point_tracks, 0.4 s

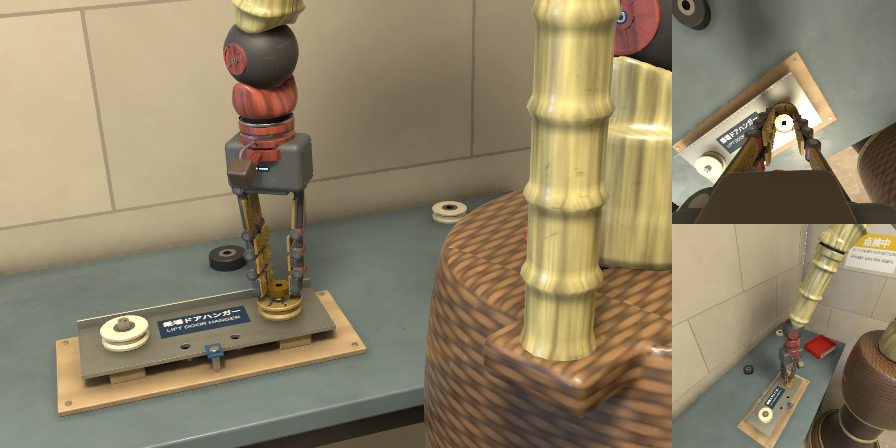R -70 64 1065, 4 91 41, 97 7 -25, 28. Camera 557, -5 -92 -39
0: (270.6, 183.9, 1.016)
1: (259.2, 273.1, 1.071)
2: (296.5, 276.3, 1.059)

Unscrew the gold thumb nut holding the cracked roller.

0: (270.8, 185.0, 1.014)
1: (271.3, 278.7, 1.057)
2: (284.7, 273.6, 1.068)
